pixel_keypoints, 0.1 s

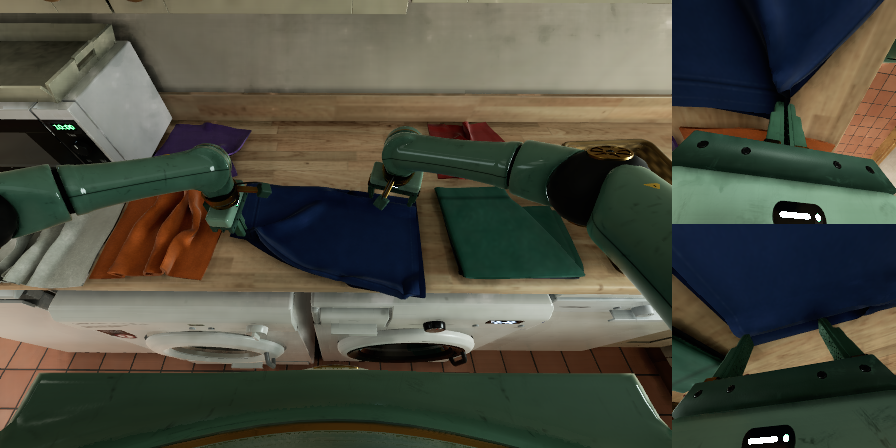R 144 -70 733, 7 34 94, -96 -23 15, 91. L -230 14 676, 1 56 83, -9 83 -55, 3. Base. Head 0 56. Camera 1520, 0 -56 -83

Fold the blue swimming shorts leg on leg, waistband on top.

R561421467575468468534449473 L388460499403511503405503497 B500500500
